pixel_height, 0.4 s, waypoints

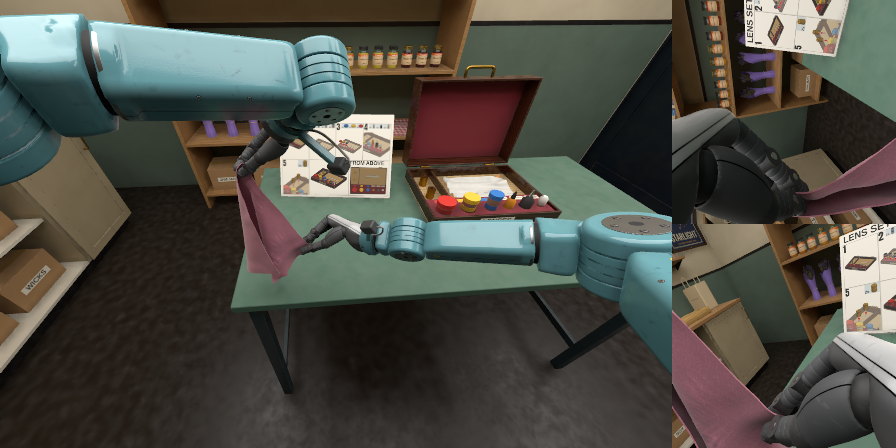R -69 416 389, -87 43 -25, -27 1 96, 0, tips 13 39 125, 19 51 126, 4 49 125. L -156 226 392, -73 67 -11, 8 -7 -99, 0, tips 15 -41 125, 23 -47 125, 5 -47 126. Base. Head -5 42. Camera 594, 0 67 74, 100 0 0

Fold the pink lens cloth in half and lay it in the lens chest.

R311241190503520492500t504523490i501483493m501495497 L242167371501499493500t502480492i496512495m500506497 B500500500 E501500
